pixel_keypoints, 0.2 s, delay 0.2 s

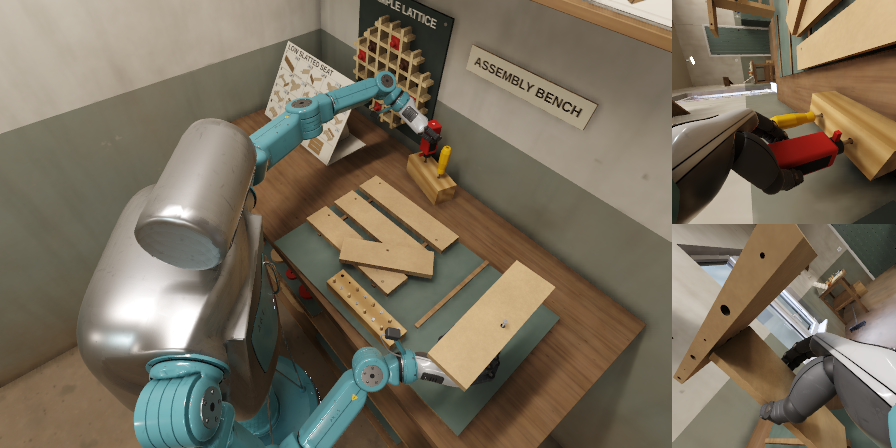R 282 235 777, 76 -50 42, 65 58 -49, 59, tips 15 8 124, 23 83 125, 6 83 125. L 304 -289 1247, 69 21 69, -38 -71 59, 36, tips 15 -21 124, 24 -72 125, 6 -72 125. Base. Camera 959, 0 -64 -77

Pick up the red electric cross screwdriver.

R600734499626657495653692504t505541491i499480497m500480496 L573339496591357493597367500t503464487i498520495m499519493
